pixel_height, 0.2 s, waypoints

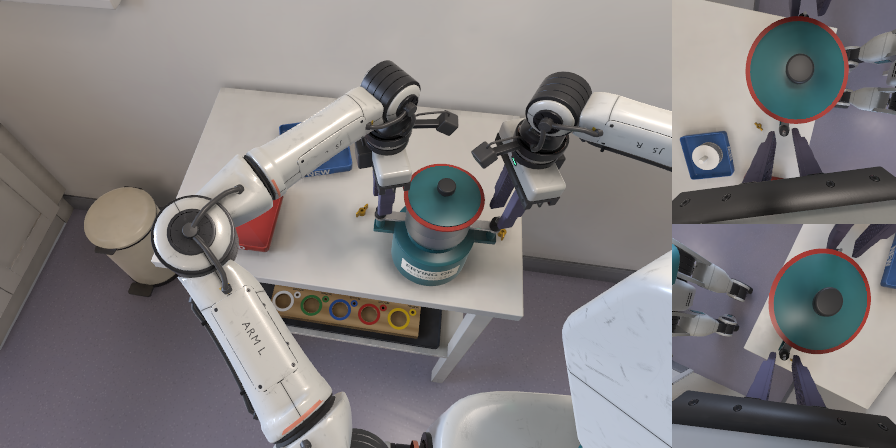R 252 701 411, 0 100 0, -16 0 99, 30. L 50 701 443, 1 100 1, 16 1 -99, 30. Base. Camera 890, -4 87 49, 100 5 0

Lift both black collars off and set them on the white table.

R500213180500500500500 L381201180500500500500 B500500500
